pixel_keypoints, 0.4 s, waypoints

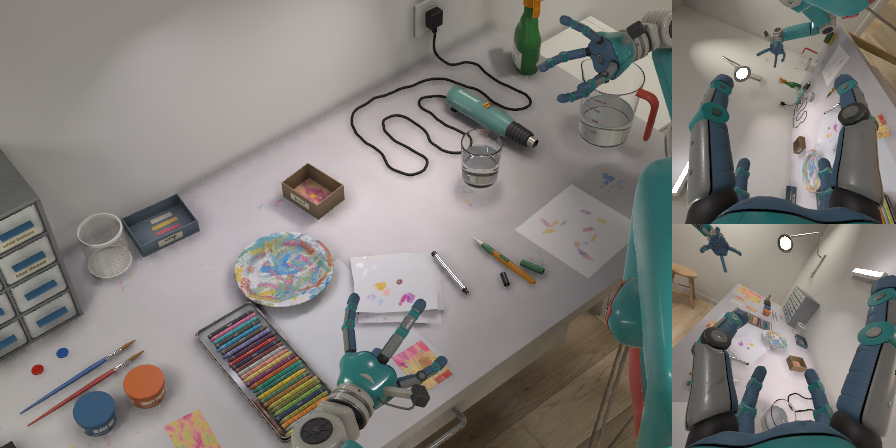R 386 -252 1707, -88 41 -22, -41 -45 79, 91, tips 0 -58 126, 97 0 108, 0 46 128, -41 0 128. L 83 148 1384, 46 -61 64, 81 58 -3, 126, tips 0 73 123, 73 0 123, 0 -73 123, -73 0 123. Camera 1403, -6 -69 -72

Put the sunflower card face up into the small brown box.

R783237500742290504710264495t500511498i501500498m500491497r531500493 L520752500
